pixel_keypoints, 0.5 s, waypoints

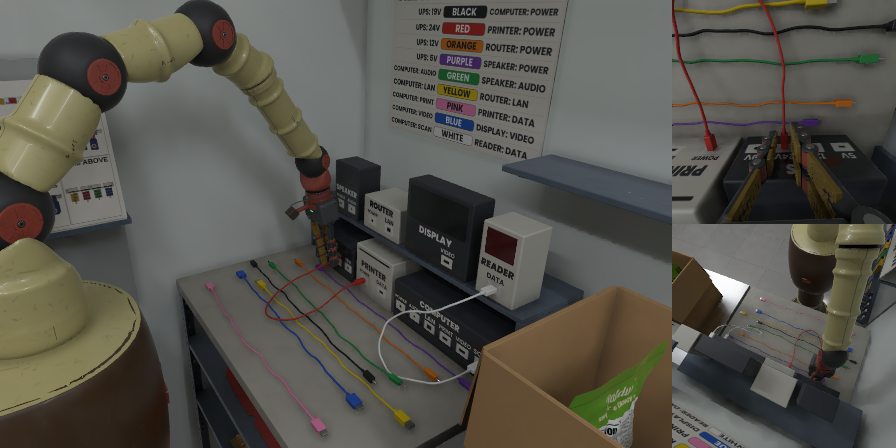R -16 90 1318, 15 87 47, -55 -32 77, 20. Base. Camera 660, 0 -92 -40

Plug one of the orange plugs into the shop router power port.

R477477483487541487480534481 B500500500
